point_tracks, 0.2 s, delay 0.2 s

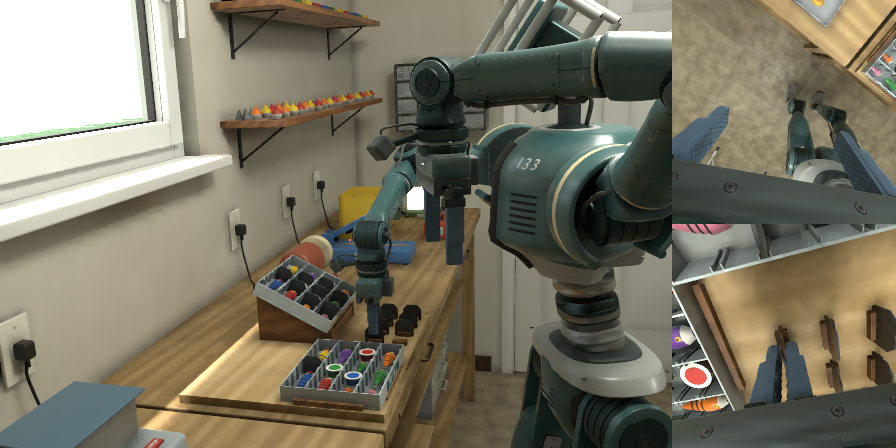R 84 226 1496, 5 98 22, 28 -22 93, 7. L 141 25 902, 5 97 22, -8 -21 97, 110. Base. Camera 603, -5 -97 -22
0: (371.1, 273.8, 1.470)
1: (371.9, 328.8, 1.483)
2: (374.7, 324.3, 1.508)
10: (440.7, 151.2, 0.876)
11: (431.0, 231.0, 0.965)
12: (454.4, 254.9, 0.838)
base: (0.000, 0.000, 0.000)

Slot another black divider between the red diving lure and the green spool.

0: (371.1, 273.0, 1.469)
1: (372.3, 327.4, 1.486)
2: (374.4, 324.1, 1.505)
